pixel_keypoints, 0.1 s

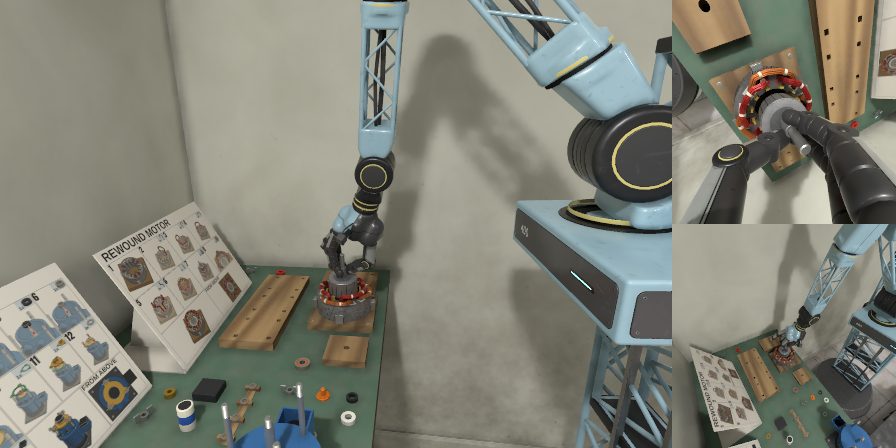R 32 106 990, -19 81 56, -81 -45 38, 0, tips 0 -4 173, 30 5 177, 0 15 178, -30 95 176. Base. Camera 1292, -4 -95 -30

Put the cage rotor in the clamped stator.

R523502499515563499508557499t500517491i500497498m500477489r500500500 B500500500
